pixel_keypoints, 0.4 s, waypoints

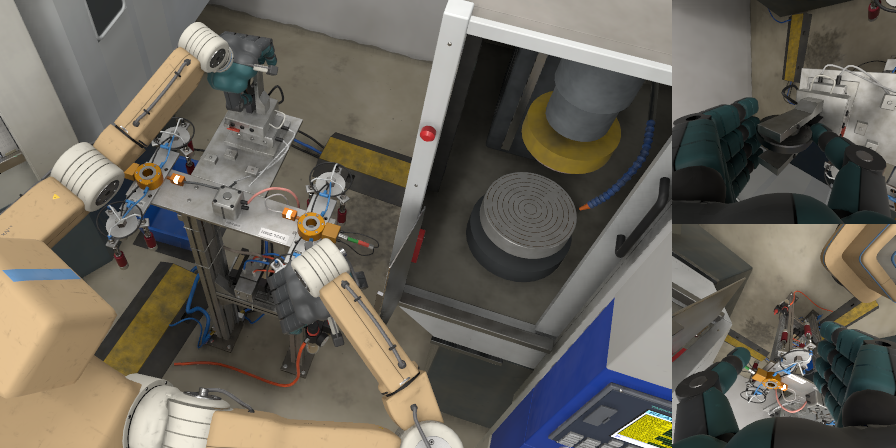R -33 147 1303, -3 29 96, -96 27 -11, 99, tips 0 -64 180, 43 61 184, 14 61 184, -14 61 184, -43 61 184. L -201 -341 1523, 20 -1 98, -20 98 5, 71, tips 0 51 180, 43 -46 183, 14 -46 183, -14 -46 183, -43 -46 183. Camera 1350, 4 -54 -84

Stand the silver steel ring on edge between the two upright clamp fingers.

R486609505520604502467655503t500499500i500500500m500500500r500500500l500500500 L395266504409307503416259504t500475496i500511498m500511498r500511498l500511498
